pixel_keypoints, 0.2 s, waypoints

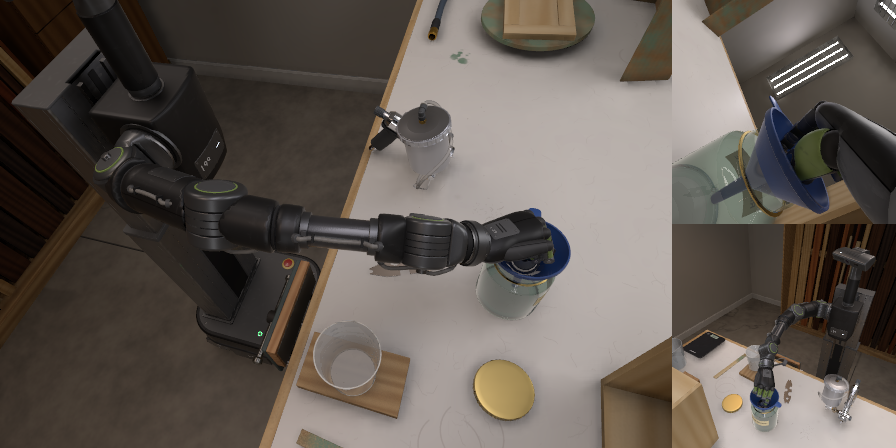R 313 43 678, 62 51 60, 75 -61 -25, 0, tips 16 43 112, 19 63 112, 7 50 63, -12 47 57, -25 45 52. Camera 1678, -12 -55 -83

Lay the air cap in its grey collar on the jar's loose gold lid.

R665479499t501503499i500497499m500500501r500500500l500500500
